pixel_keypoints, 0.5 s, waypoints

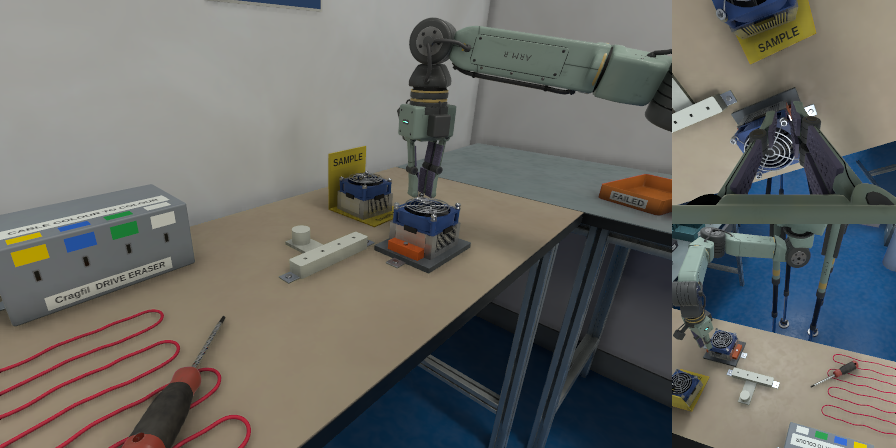R 158 -71 738, -1 92 40, 93 -14 34, 18. Base. Camera 1128, 1 -92 -40

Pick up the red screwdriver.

R590331491 B500500500
